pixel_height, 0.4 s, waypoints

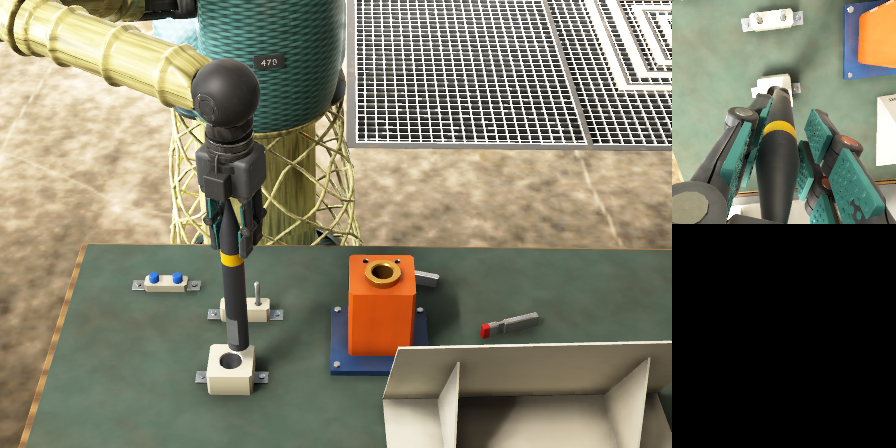R -135 925 1133, 0 100 1, 92 0 -40, 31. Base. Camera 1201, 0 62 78, 100 0 0

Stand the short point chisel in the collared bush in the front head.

R315177349499551501489 B500500500
